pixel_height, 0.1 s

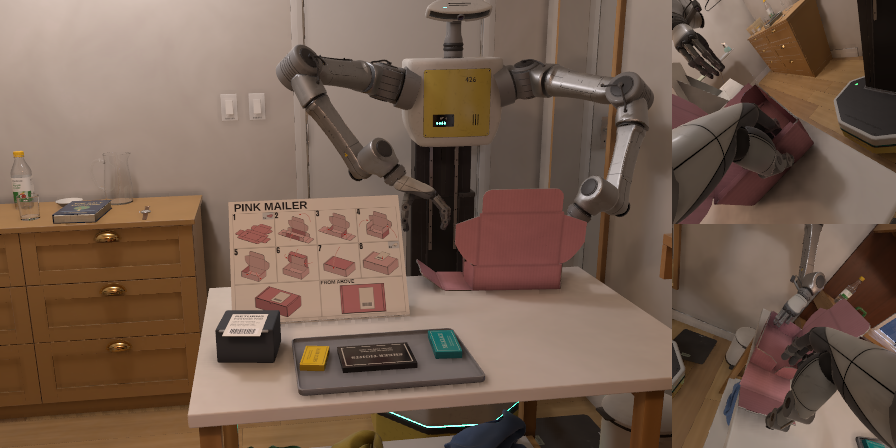R 231 481 1841, 10 100 -1, 98 -10 -17, 84, tips 10 1 134, 25 101 135, 6 101 136, -11 102 131. L 576 595 1828, 1 100 0, 97 -1 -24, 4, tips 18 -46 133, 25 -68 134, 6 -64 134, -11 -47 59. Base. Camera 633, -1 25 97, 100 2 0

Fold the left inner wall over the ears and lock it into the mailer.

R423224152500500500499t501501500i500499500m500500500r500499500 L550262038501502499496t501477489i499510497m500510495r500501501 B500500500
